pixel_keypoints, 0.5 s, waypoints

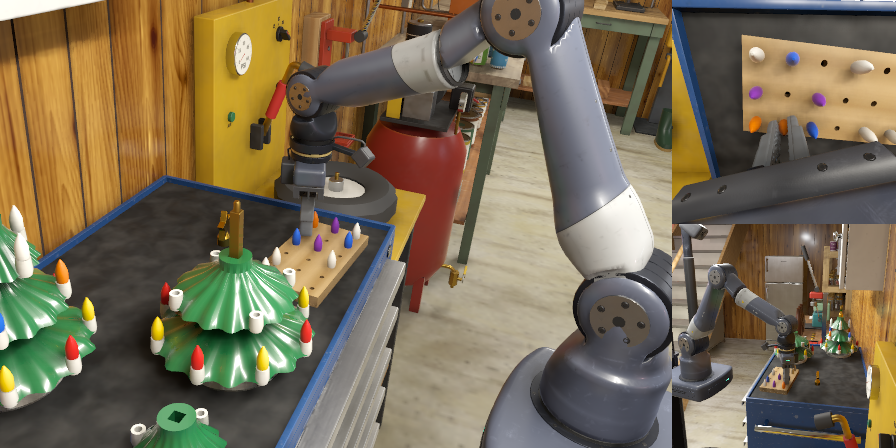R -49 2 1058, -8 88 46, 1 46 -89, 12. Base. Camera 529, 9 -88 -46

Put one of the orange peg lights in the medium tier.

R459349428456455431455466434 B500500500
